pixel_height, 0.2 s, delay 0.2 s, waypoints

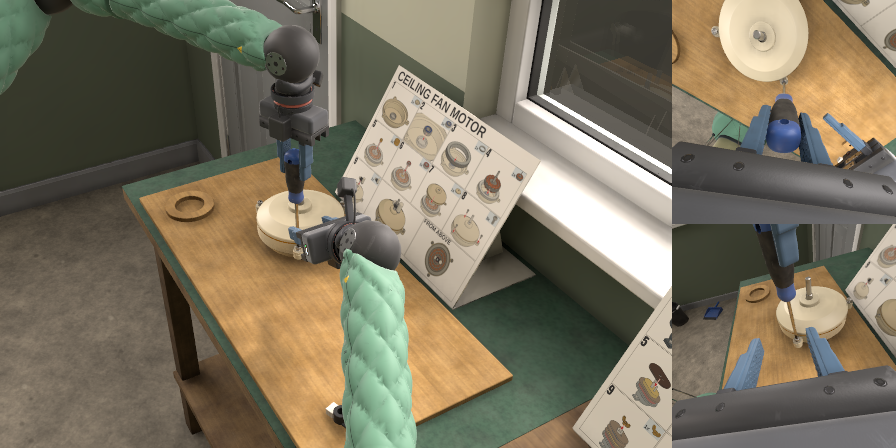R -43 772 1031, -43 41 80, 88 0 48, 52. L -71 706 1112, 0 100 0, 80 0 -60, 32. Base. Camera 936, 0 60 80, 100 0 0

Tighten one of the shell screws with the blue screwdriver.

R310228162 L294169227500423500491 B500500500
